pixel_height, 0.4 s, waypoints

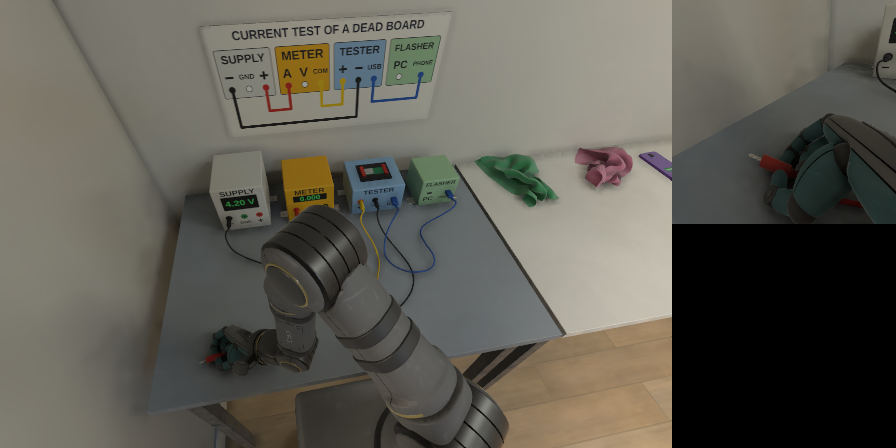R -252 698 235, -67 65 -37, -48 0 88, 1, tips 14 29 89, 16 47 91, 5 37 57. Base. Camera 699, 0 75 66, 100 0 0

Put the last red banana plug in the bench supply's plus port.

R210345039499509497499t502509496i502490495m500500497 B500500500
